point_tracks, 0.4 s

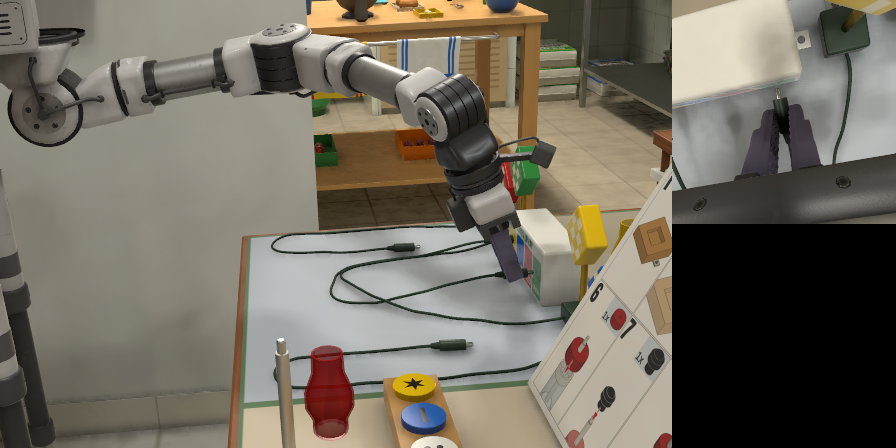R 221 55 1090, 39 86 34, 7 34 -94, 11. Camera 496, -5 -93 -35
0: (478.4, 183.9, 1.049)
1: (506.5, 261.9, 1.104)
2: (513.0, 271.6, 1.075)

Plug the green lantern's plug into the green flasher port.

0: (490.7, 183.1, 1.050)
1: (519.5, 262.6, 1.101)
2: (523.9, 268.9, 1.082)
